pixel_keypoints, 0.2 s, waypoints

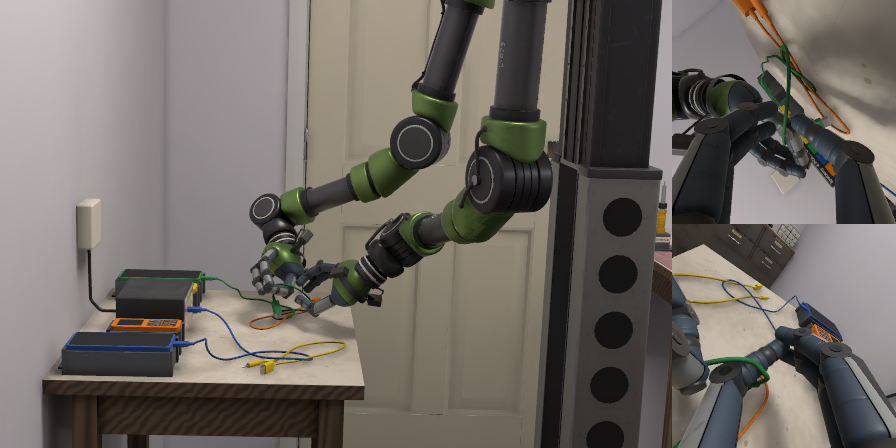R -126 114 1907, -22 35 -91, -70 -70 -11, 0, tips 0 -3 144, 12 0 146, -12 0 146. L -59 127 1946, -74 19 64, -26 81 -53, 13, tips 0 16 145, 12 -15 146, -12 -15 147. Base. Camera 1347, 3 -98 -17

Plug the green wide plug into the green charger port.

R448553500t500517490i500486492m500485492 L516585500467609501470590499t500497500i500502500m500502500
